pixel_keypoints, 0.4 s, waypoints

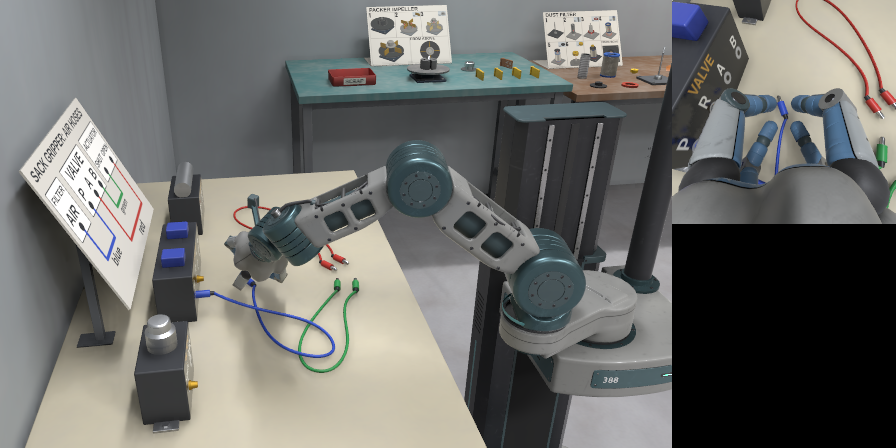R -172 82 1337, -26 25 93, 82 57 8, 34, tips 0 -27 158, 27 0 157, 0 27 157, -27 0 158. Base. Camera 747, 0 -89 -45

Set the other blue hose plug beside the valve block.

R436543544401555526425573537t500501500i500500500m500501500r500500500 B500500500
